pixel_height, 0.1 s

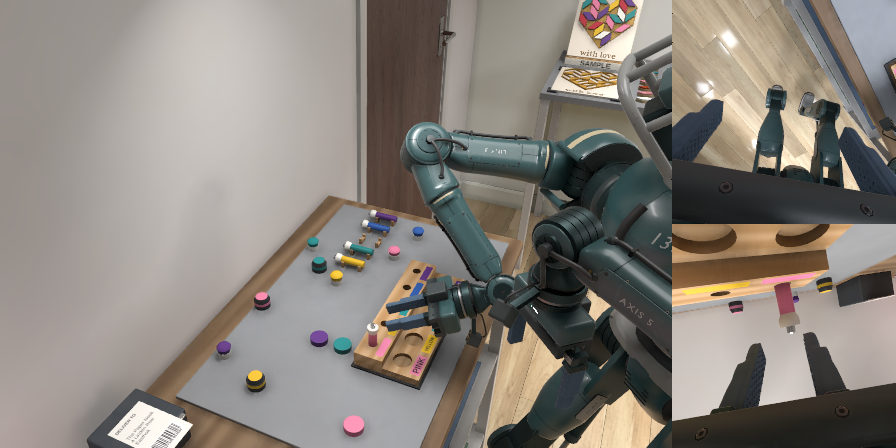R 87 802 870, -94 34 8, -8 1 -100, 38. L 254 626 578, 0 100 0, -28 0 96, 110. Base. Camera 913, -1 56 83, 100 3 0

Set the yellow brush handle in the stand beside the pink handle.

R395303119499504484500 L538364287 B500500500
